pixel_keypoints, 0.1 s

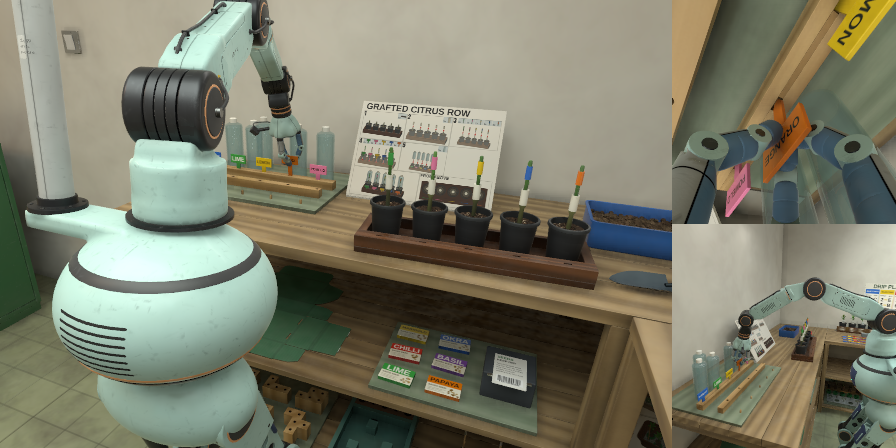R -143 -198 1459, 11 83 54, 36 -54 76, 0, tips 0 -9 146, 6 5 146, -5 5 146. Base. Camera 474, 2 -92 -39

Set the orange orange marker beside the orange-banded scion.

R446343491450402488455394496t500520489i478486482m522486482 B500500500
